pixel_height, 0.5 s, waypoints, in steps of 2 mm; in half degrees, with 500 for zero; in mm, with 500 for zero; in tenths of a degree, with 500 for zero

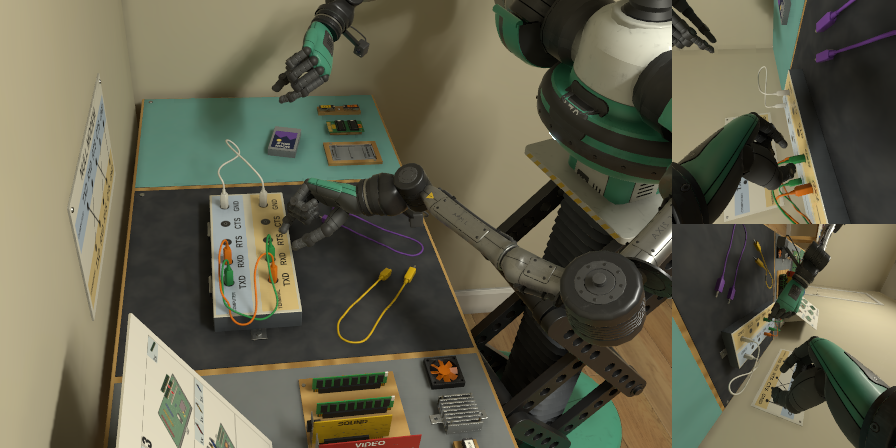R -58 608 1136, -77 58 -28, 34 1 -94, 14, tips 15 27 124, 15 68 126, 6 43 74, -10 40 66, -21 39 59. L -23 733 878, -69 61 -39, 55 8 -83, 14, tips 14 -27 124, 15 -69 125, 7 -43 68, -10 -41 61, -22 -40 55. Base. Camera 1629, 4 63 78, 100 -7 0

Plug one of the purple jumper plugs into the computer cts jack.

R282091510500500500499t499500500i500500500m500500500r500500500l500500500 L316221452559454499501t501501500i500501500m500500504r500500504l500500503 B500500500
